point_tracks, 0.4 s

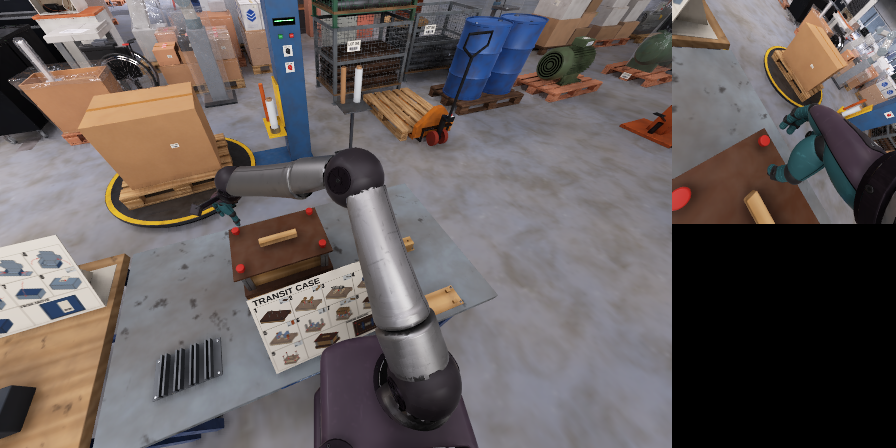R -354 -23 783, 1 62 78, -77 -49 40, 61, tips 15 8 124, 24 84 126, 6 84 126, -10 40 65, -22 40 57. Base. Camera 1700, 0 -63 -77
0: (214.3, 189.9, 0.689)
1: (236.5, 222.1, 0.766)
2: (222.3, 210.6, 0.799)
3: (0.015, 0.008, 0.124)
4: (0.024, 0.084, 0.126)
5: (0.006, 0.084, 0.126)
6: (-0.010, 0.040, 0.065)
7: (-0.022, 0.040, 0.057)
base: (0.000, 0.000, 0.000)

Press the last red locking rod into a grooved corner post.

0: (214.2, 189.6, 0.687)
1: (236.4, 221.9, 0.764)
2: (222.3, 210.5, 0.797)
3: (0.015, 0.009, 0.125)
4: (0.023, 0.085, 0.126)
7: (-0.021, 0.039, 0.059)
